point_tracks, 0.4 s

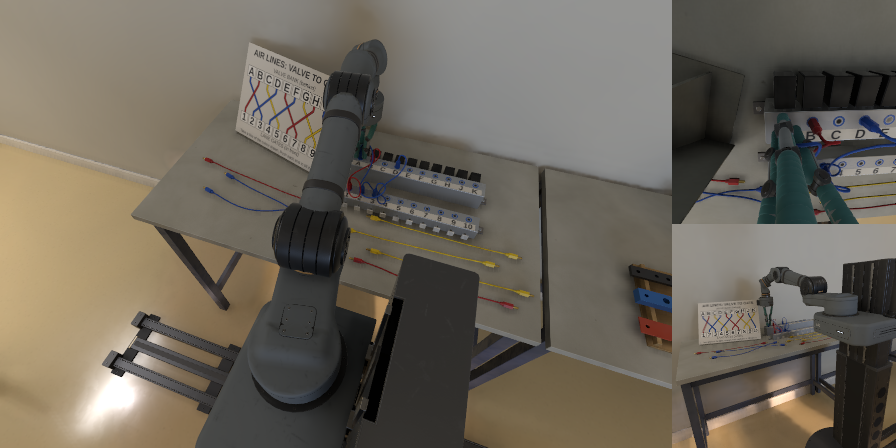R 78 -225 1033, 0 58 81, 91 -33 24, 14. Base. Camera 800, 0 -57 -82
0: (362.4, 119.9, 0.936)
1: (354.8, 153.3, 1.029)
2: (364.4, 150.3, 1.037)
base: (0.000, 0.000, 0.000)

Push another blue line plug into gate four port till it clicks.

0: (362.1, 119.6, 0.935)
1: (352.4, 153.6, 1.027)
2: (365.8, 149.5, 1.038)
